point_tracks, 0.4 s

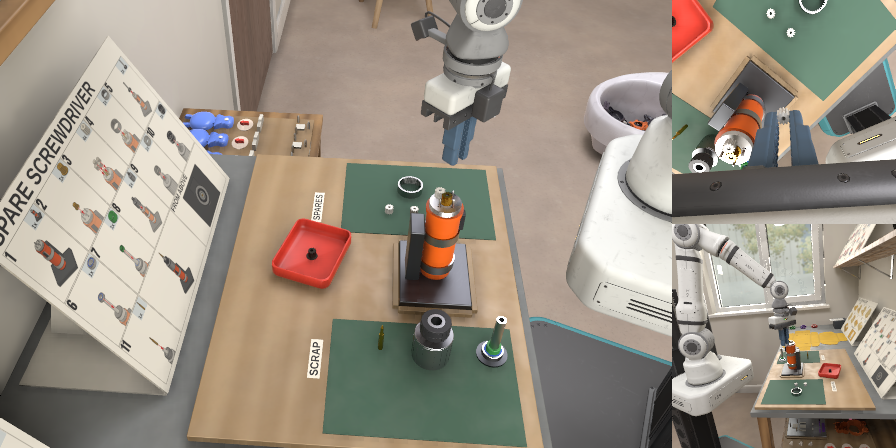R 161 -97 883, -1 72 70, 75 -45 48, 10. Camera 734, 1 -72 -70
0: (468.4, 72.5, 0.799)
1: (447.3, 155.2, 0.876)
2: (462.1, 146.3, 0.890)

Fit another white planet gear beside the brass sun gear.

0: (476.0, 88.3, 0.731)
1: (455.4, 175.2, 0.810)
2: (466.0, 168.5, 0.819)
